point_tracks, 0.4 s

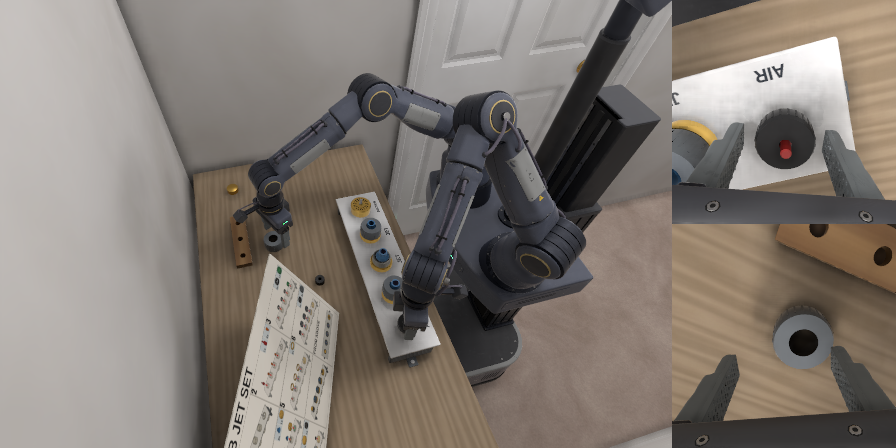R -166 28 1142, 0 61 79, -67 -59 45, 73. L 170 227 955, 1 61 79, -8 79 -61, 63. Base. Camera 1812, 0 -61 -79
0: (270.4, 205.5, 1.047)
1: (285.8, 243.3, 1.121)
2: (265.8, 223.2, 1.164)
10: (415.3, 296.2, 0.860)
11: (408.1, 337.1, 0.930)
12: (407.3, 304.0, 0.980)
base: (0.000, 0.000, 0.000)

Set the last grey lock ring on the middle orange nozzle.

0: (265.5, 204.7, 1.064)
1: (281.2, 241.9, 1.138)
2: (261.3, 222.3, 1.180)
10: (415.4, 296.6, 0.862)
11: (407.9, 337.4, 0.932)
12: (407.2, 304.4, 0.982)
base: (0.000, 0.000, 0.001)
